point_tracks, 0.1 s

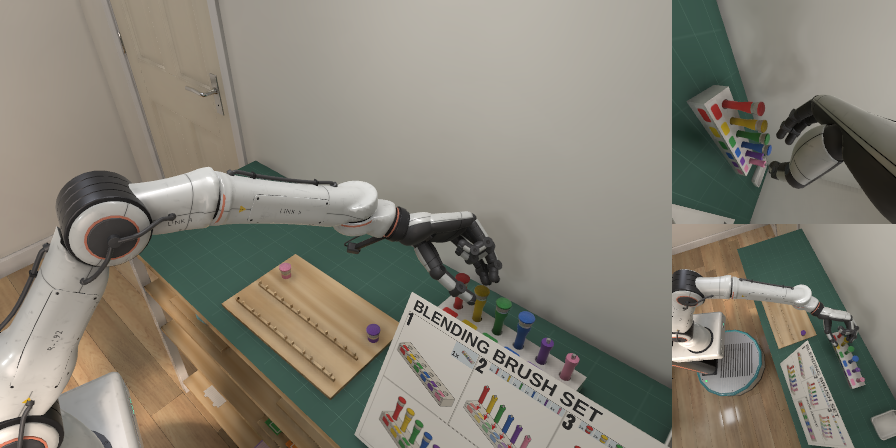R 275 117 926, 61 79 -9, 71 -48 52, 46, tips 22 33 177, 34 100 178, 9 100 178, -14 57 94, -30 56 85. Camera 856, -4 -79 -62
0: (438.1, 234.5, 0.936)
1: (467.2, 293.1, 0.909)
2: (486.1, 274.4, 0.943)
3: (0.022, 0.033, 0.177)
4: (0.034, 0.100, 0.178)
5: (0.009, 0.100, 0.178)
6: (-0.014, 0.057, 0.094)
7: (-0.030, 0.056, 0.085)

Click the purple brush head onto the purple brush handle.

0: (411.4, 237.1, 0.948)
1: (440.9, 294.4, 0.921)
2: (459.3, 275.4, 0.957)
3: (0.022, 0.032, 0.177)
6: (-0.014, 0.057, 0.093)
